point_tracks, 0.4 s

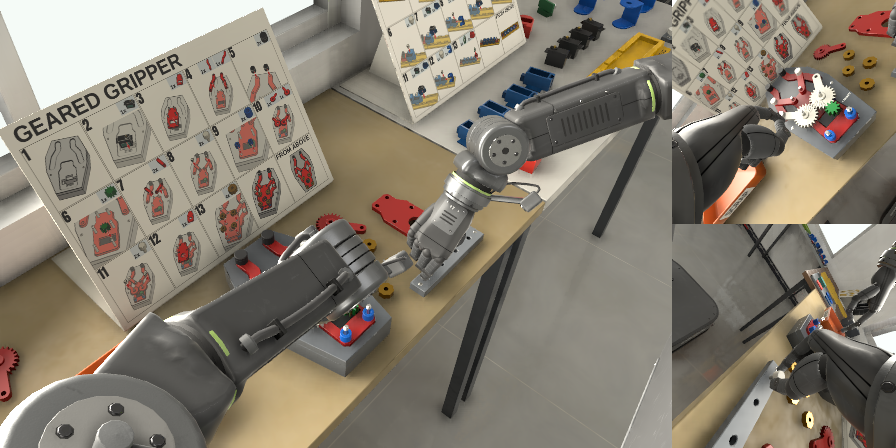R 135 65 866, -16 60 78, -59 58 -57, 3, tips 13 28 105, 13 50 105, 6 38 52, -8 36 47, -18 35 43. L -31 129 712, 9 78 62, 60 45 -66, 0, tips 27 -65 79, 24 -92 102, 4 -33 53, -8 -32 49, -19 -32 46. Base. Camera 701, 1 -69 -72
0: (455.3, 217.5, 0.772)
1: (432.9, 263.5, 0.873)
2: (424.7, 273.6, 0.859)
3: (0.013, 0.028, 0.105)
4: (0.013, 0.050, 0.105)
5: (0.006, 0.038, 0.052)
6: (-0.008, 0.036, 0.047)
7: (-0.018, 0.035, 0.043)
10: (295.2, 256.2, 0.638)
11: (313.7, 337.3, 0.705)
12: (303.9, 327.6, 0.719)
13: (0.027, -0.065, 0.079)
14: (0.024, -0.092, 0.102)
15: (0.004, -0.033, 0.053)
16: (-0.008, -0.032, 0.049)
17: (-0.019, -0.032, 0.046)
base: (0.000, 0.000, 0.000)

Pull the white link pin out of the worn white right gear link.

0: (452.6, 221.3, 0.773)
1: (433.1, 266.7, 0.873)
2: (423.9, 273.9, 0.864)
3: (0.014, 0.041, 0.100)
4: (0.015, 0.037, 0.100)
5: (0.006, 0.038, 0.053)
6: (-0.008, 0.037, 0.047)
7: (-0.018, 0.034, 0.043)
10: (295.2, 256.2, 0.638)
11: (313.7, 337.3, 0.705)
12: (303.9, 327.6, 0.718)
16: (-0.008, -0.032, 0.050)
17: (-0.018, -0.032, 0.046)
